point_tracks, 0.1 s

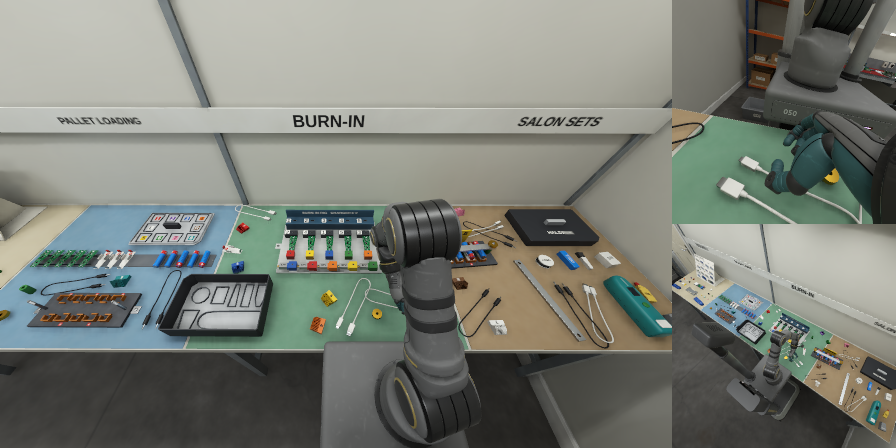R 214 232 655, 53 67 52, -28 71 -64, 13, tips 14 21 90, 14 57 91, 5 37 62. Base. Head 0 48. Camera 699, 0 -67 -74
0: (391.9, 280.1, 0.593)
1: (408.4, 297.1, 0.666)
2: (407.6, 307.8, 0.644)
3: (0.014, 0.021, 0.090)
4: (0.014, 0.057, 0.091)
5: (0.005, 0.037, 0.062)
base: (0.000, 0.000, 0.000)
head: (0.000, 0.839)

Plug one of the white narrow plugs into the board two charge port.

0: (392.8, 285.5, 0.596)
1: (409.5, 298.5, 0.673)
2: (408.4, 309.7, 0.654)
4: (0.014, 0.057, 0.092)
